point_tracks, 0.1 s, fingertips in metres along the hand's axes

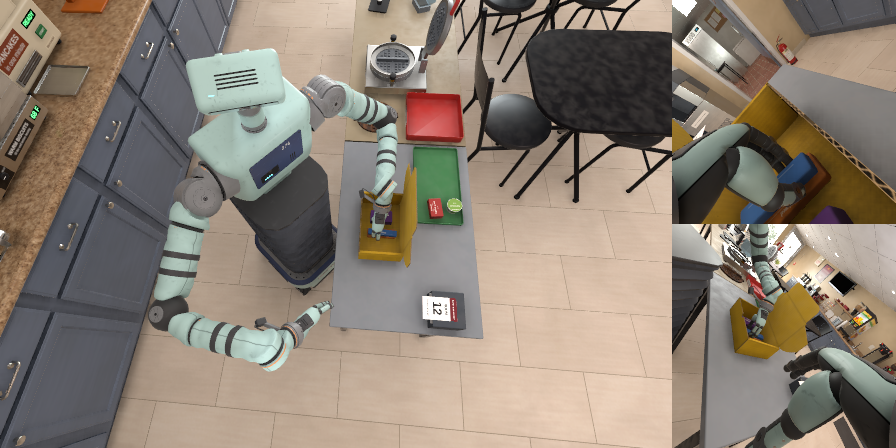R -59 265 901, 16 26 95, 75 -65 5, 81, tips 13 -10 103, 18 89 104, 3 90 105. L 151 30 1210, 3 37 93, 9 -93 37, 20, tips 13 -22 104, 17 -54 105, 3 -55 106. Base. Camera 1171, -3 -38 -93
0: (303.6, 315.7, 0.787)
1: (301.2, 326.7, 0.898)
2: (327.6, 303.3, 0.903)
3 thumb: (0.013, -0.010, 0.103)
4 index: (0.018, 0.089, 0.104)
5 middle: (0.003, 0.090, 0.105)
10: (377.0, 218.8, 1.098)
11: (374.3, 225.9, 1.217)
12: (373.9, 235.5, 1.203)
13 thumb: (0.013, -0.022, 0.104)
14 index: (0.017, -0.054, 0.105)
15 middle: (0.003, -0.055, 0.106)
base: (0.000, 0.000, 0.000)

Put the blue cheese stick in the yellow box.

0: (303.6, 315.8, 0.787)
1: (301.1, 326.7, 0.898)
2: (327.6, 303.3, 0.903)
10: (377.0, 218.8, 1.098)
11: (374.2, 227.5, 1.215)
12: (373.9, 233.8, 1.205)
13 thumb: (0.013, -0.023, 0.104)
